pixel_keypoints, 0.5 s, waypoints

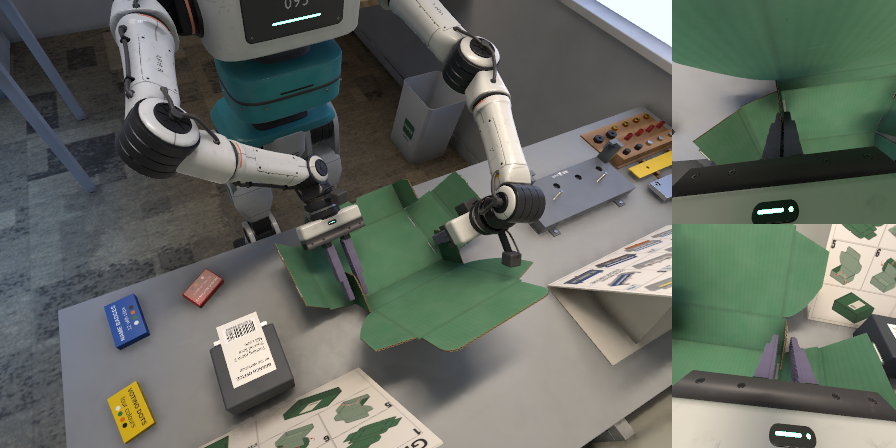R 41 137 747, 37 93 9, -88 38 -30, 21. L 240 33 831, -22 25 94, -87 38 -30, 2. Base. Camera 749, 6 -55 -83

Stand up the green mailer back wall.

R491493496525564500500582491 L632500500600522501606518499
